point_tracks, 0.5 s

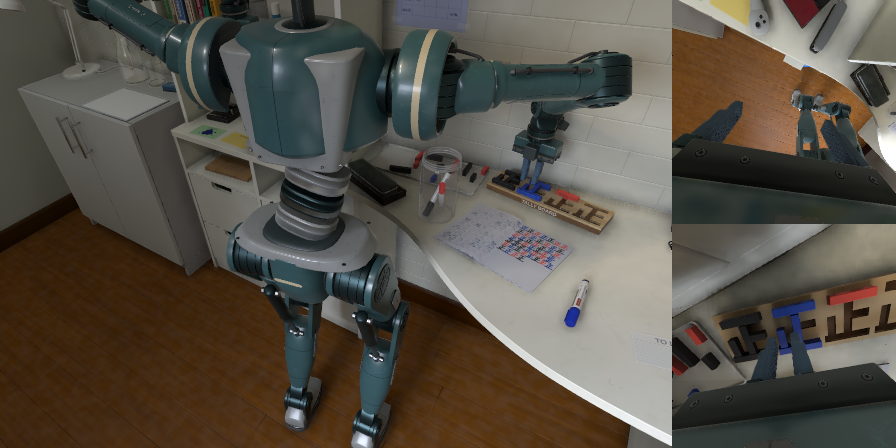R 534 -128 1216, 6 78 63, 70 41 -58, 19. L -247 -427 1184, 5 78 63, 92 20 -33, 110. Base. Camera 756, -5 -78 -63
0: (538.6, 137.3, 1.140)
1: (521.9, 173.9, 1.227)
2: (535.6, 179.0, 1.204)
10: (234.4, 16.0, 1.109)
11: (264.3, 65.9, 1.163)
12: (222.8, 61.9, 1.206)
base: (0.000, 0.000, 0.000)

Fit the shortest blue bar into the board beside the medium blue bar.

0: (494.1, 127.9, 1.185)
1: (480.6, 163.9, 1.271)
2: (493.3, 168.4, 1.249)
10: (234.4, 16.3, 1.109)
11: (264.2, 66.2, 1.164)
12: (222.8, 62.1, 1.206)
